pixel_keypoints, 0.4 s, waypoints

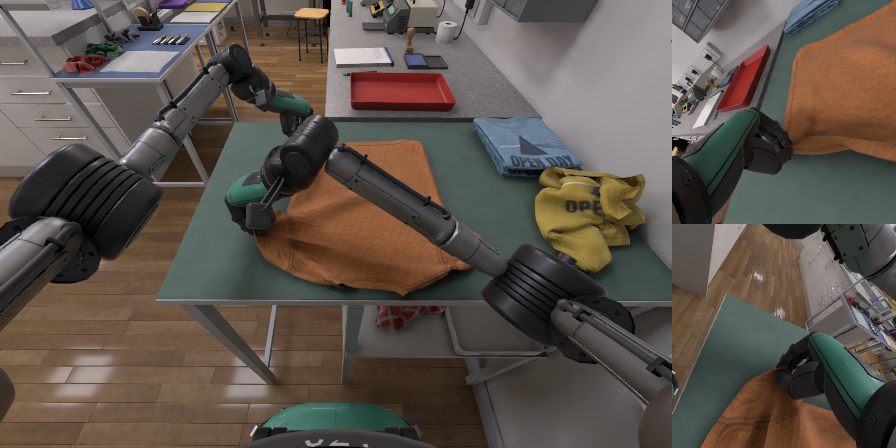R -138 10 487, -3 62 78, -94 -29 20, 0, tips 16 43 122, 20 58 125, 4 56 124, -12 54 122, -28 55 109. L -85 -198 657, 4 61 79, -85 44 -29, 0, tips 17 -44 122, 21 -57 125, 4 -54 123, -12 -51 122, -28 -54 109. Base. Head 0 45. Camera 1314, 0 -63 -78

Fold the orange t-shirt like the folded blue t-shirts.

R410423476430503481420500481t501514494i500489496m500497499r500500500 L457304501t501485493i499513495m500502499r500500500l500499500 B500500500 E500500
